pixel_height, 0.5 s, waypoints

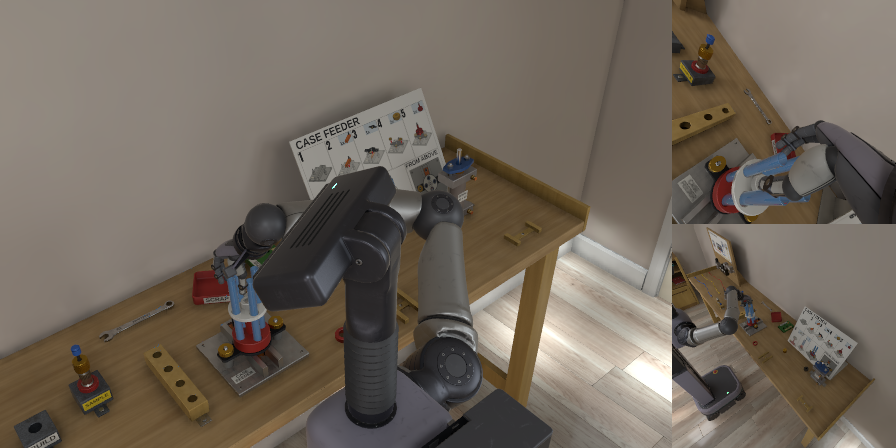R -219 872 990, -2 100 -2, -73 0 69, 40, tips 12 13 105, 20 66 106, 6 65 106, -9 35 52. Base. Camera 1079, -2 60 80, 100 3 0

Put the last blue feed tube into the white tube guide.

R231280213500500500515t500492500i500507500m499508499r500499503
